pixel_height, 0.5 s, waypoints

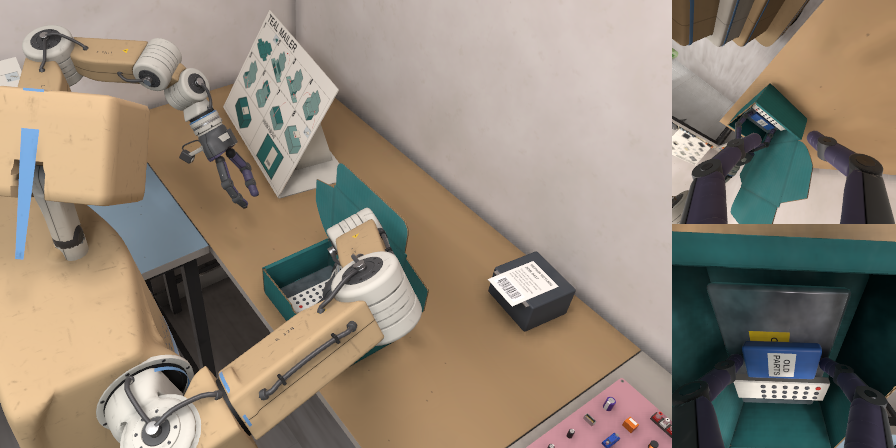R 25 983 801, -17 95 25, -83 0 -56, 88, tips 0 -56 146, 0 49 147. L -153 853 986, 49 77 -42, 20 37 91, 53, tips 0 35 146, 0 -34 146. Base. Camera 1019, 2 68 73, 100 -3 0

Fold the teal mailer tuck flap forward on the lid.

R334305050500500500506t500499500i500506500 L247195166500500500499t500500500i500500500 B500500500
